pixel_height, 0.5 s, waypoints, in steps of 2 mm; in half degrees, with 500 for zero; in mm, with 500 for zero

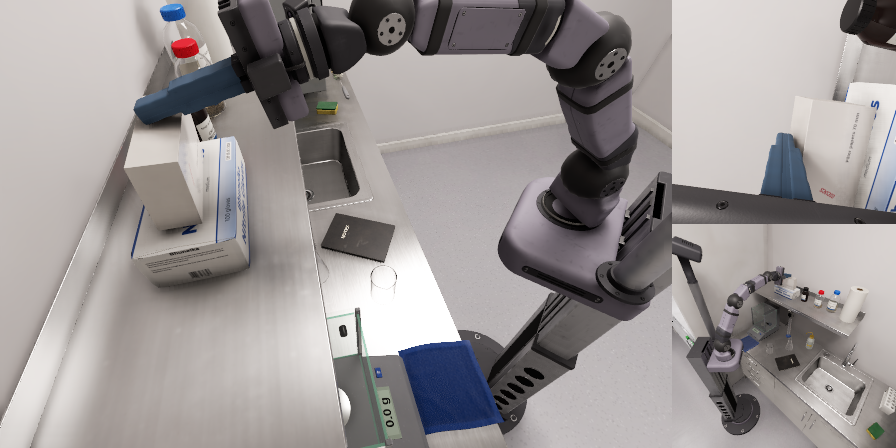R -221 180 338, -96 19 -23, 18 98 4, 0. Camera 1763, -6 76 65, 100 7 0

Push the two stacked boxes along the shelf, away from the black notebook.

R146111791500500498501
